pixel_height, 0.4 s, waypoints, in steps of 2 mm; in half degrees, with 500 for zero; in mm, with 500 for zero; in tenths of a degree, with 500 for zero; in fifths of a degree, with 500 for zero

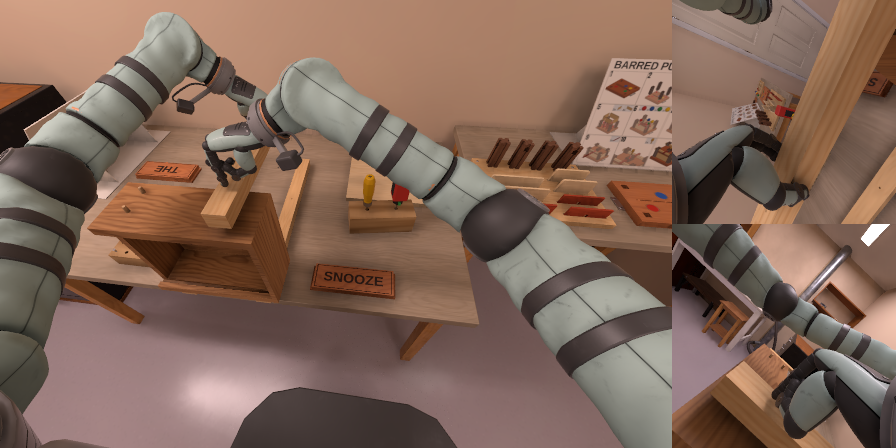R -184 290 325, -33 94 -5, -94 -32 11, 0, tips 17 37 68, 14 41 105, 5 37 63. L -159 321 543, 6 92 38, -99 0 15, 34, tips 15 -15 105, 19 -61 105, 5 -61 105. Base. Head 8 44. Camera 1369, -1 78 62, 100 1 0

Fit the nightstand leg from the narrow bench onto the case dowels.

R226182538500500500500t500500500i500500500m500500500 L267125523501501500485t501467488i498522493m499511496 B500500500 E500500
